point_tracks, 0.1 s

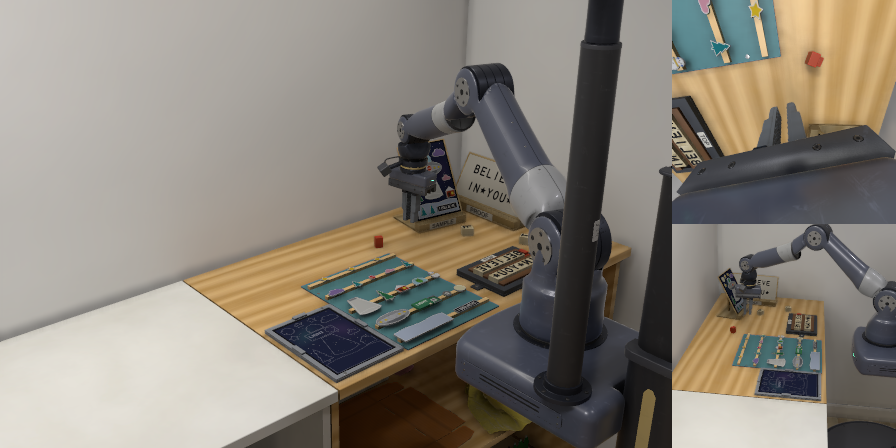R 183 -19 1974, -1 92 39, -74 -27 62, 12. Base. Camera 844, -1 -92 -39
0: (411.9, 169.1, 1.927)
1: (414.7, 216.9, 1.964)
2: (404.4, 213.5, 1.984)
base: (0.000, 0.000, 0.000)

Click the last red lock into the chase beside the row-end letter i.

0: (406.0, 168.6, 1.930)
1: (413.7, 217.1, 1.963)
2: (394.6, 212.6, 1.990)
